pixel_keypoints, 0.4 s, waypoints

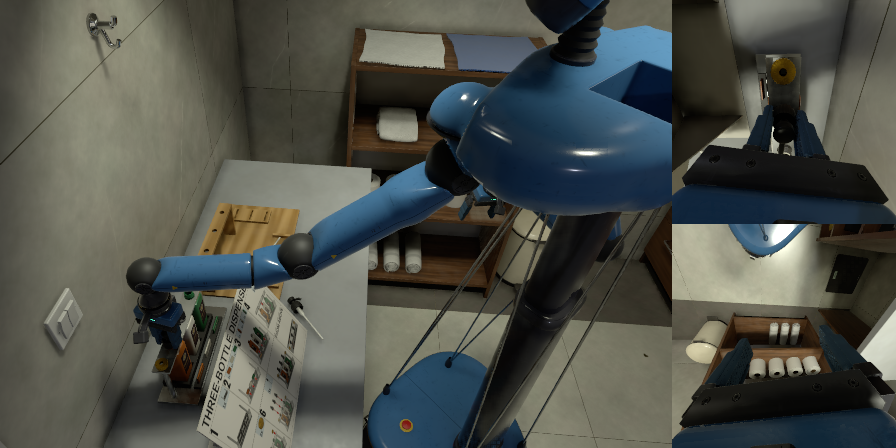R 449 -32 1566, -16 58 80, -97 7 -24, 94. L -394 271 1156, -2 74 67, -96 -19 19, 31. Base. Camera 1979, 2 -74 -67

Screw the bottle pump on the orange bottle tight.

R654448500 L322622500332661507335679494
